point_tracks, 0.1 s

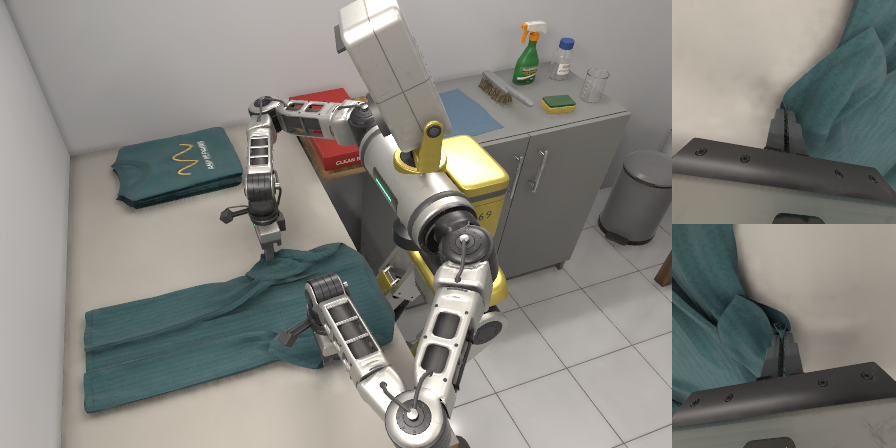R -163 73 1299, 1 74 68, -33 -64 70, 4. L -18 276 1094, 0 73 68, -33 -64 69, 3. Base. Camera 1748, -1 -73 -68
0: (263.2, 216.2, 1.218)
1: (269.5, 256.1, 1.291)
2: (267.0, 249.4, 1.308)
10: (325.2, 321.5, 1.012)
11: (324.3, 352.4, 1.102)
12: (327.8, 361.3, 1.086)
base: (0.000, 0.000, 0.000)

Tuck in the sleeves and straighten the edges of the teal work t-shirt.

0: (263.9, 203.8, 1.196)
1: (270.3, 245.5, 1.268)
2: (267.6, 238.3, 1.286)
10: (326.4, 319.7, 0.997)
11: (325.4, 351.0, 1.087)
12: (328.6, 359.0, 1.073)
